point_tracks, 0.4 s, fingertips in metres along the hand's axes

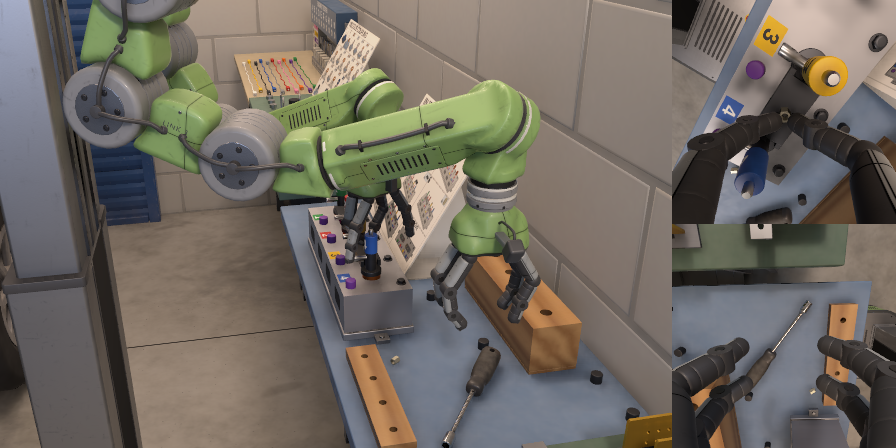R 189 111 935, 2 91 41, -98 9 -16, 55, tips 18 -36 146, 18 35 146, -18 36 146, -18 -36 146. L 66 27 1268, 2 91 41, 74 -28 61, 4, tips 18 10 146, 18 -10 146, -18 -74 147, -18 74 147. Base. Camera 682, -2 -91 -41
0: (488.1, 223.9, 0.885)
1: (508.9, 305.3, 0.941)
2: (453.9, 311.7, 0.929)
3 thumb: (0.018, -0.036, 0.146)
4 index: (0.018, 0.035, 0.146)
5 middle: (-0.018, 0.036, 0.146)
6 ring: (-0.018, -0.036, 0.146)
10: (372.7, 174.0, 1.219)
11: (377.3, 236.5, 1.275)
12: (367.7, 240.5, 1.260)
13 thumb: (0.018, 0.010, 0.146)
14 index: (0.018, -0.010, 0.146)
15 middle: (-0.018, -0.074, 0.147)
16 ring: (-0.018, 0.074, 0.147)
base: (0.000, 0.000, 0.000)

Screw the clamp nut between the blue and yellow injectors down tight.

0: (487.8, 223.7, 0.886)
1: (508.7, 305.2, 0.941)
2: (453.5, 311.6, 0.929)
4 index: (0.018, 0.036, 0.146)
10: (374.6, 172.9, 1.222)
11: (377.2, 234.7, 1.280)
12: (371.2, 239.7, 1.262)
14 index: (0.018, -0.009, 0.146)
15 middle: (-0.018, -0.073, 0.147)
16 ring: (-0.018, 0.073, 0.147)
